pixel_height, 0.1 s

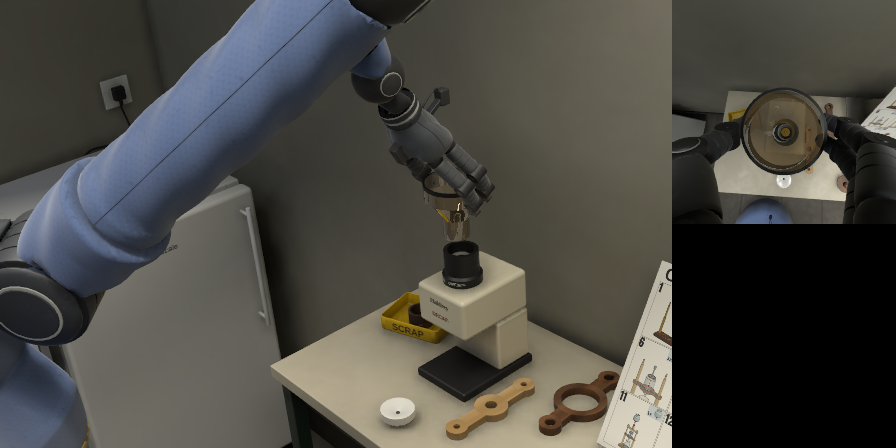R 110 647 1378, 38 87 33, 61 3 -79, 91, tips 0 -59 177, 15 55 178, -15 55 178. Camera 1008, -5 45 89, 99 12 0

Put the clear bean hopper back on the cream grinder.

R454193352500501499485t500526497i500478498m500480498
